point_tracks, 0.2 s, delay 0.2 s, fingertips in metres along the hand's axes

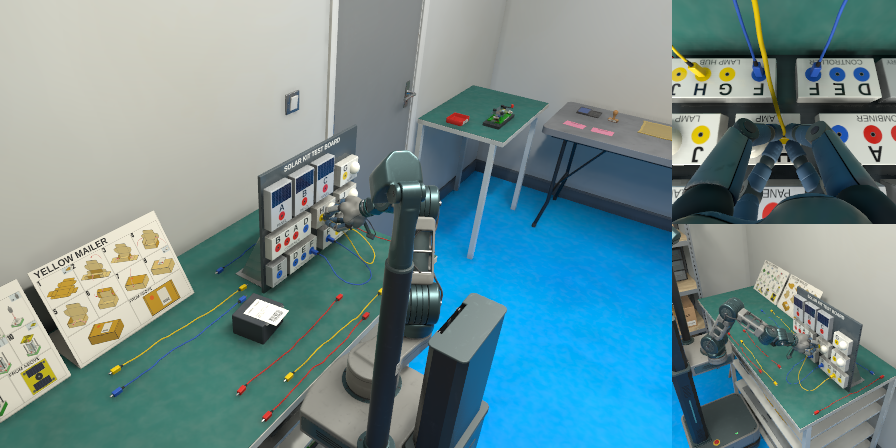R -19 -19 1944, -70 19 68, -70 -33 -63, 10, tips 0 -14 157, 13 0 160, 0 16 158, -16 0 157. Base. Camera 1214, 4 -84 -53
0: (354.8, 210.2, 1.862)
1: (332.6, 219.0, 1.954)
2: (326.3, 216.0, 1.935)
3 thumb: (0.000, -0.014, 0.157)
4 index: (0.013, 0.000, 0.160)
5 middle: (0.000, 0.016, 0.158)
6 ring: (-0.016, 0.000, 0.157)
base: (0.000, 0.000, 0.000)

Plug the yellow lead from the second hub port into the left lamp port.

0: (352.0, 208.9, 1.867)
1: (328.9, 217.1, 1.955)
2: (324.7, 215.1, 1.942)
3 thumb: (0.000, -0.011, 0.157)
4 index: (0.003, 0.000, 0.154)
5 middle: (0.000, 0.016, 0.157)
base: (0.000, 0.000, -0.001)
